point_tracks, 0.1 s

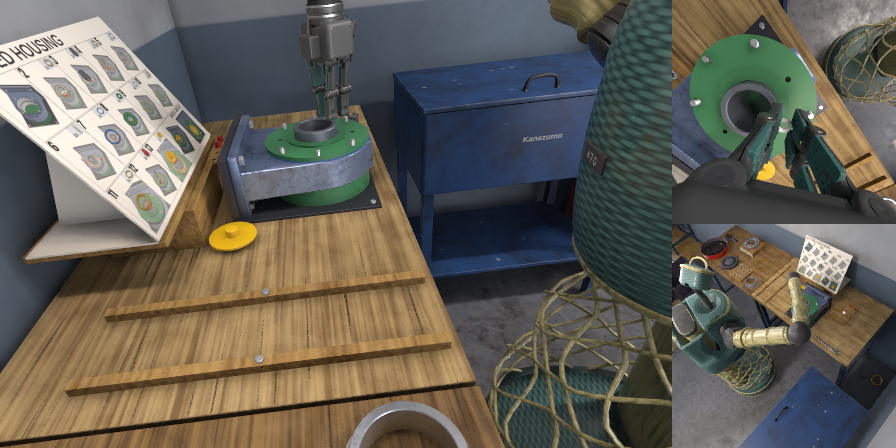R -6 -221 762, 7 83 56, 63 39 -67, 15. Base. Camera 1266, -9 -83 -55
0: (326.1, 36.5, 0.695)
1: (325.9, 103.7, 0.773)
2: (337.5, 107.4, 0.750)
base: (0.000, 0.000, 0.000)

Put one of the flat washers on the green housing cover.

0: (342.6, 51.5, 0.686)
1: (341.3, 118.6, 0.762)
2: (353.3, 121.8, 0.742)
